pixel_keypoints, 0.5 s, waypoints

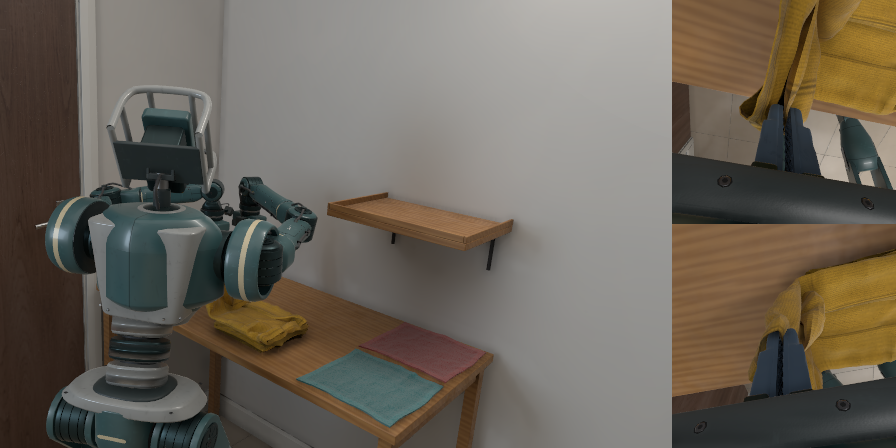R -286 84 1796, -10 97 23, 79 22 -57, 2. L -381 102 1692, -9 97 24, 78 22 -58, 4. Base. Camera 754, 8 -97 -24

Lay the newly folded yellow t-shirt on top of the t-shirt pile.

R409481508406534507408535510 L372490508374548506367544509 B488488493
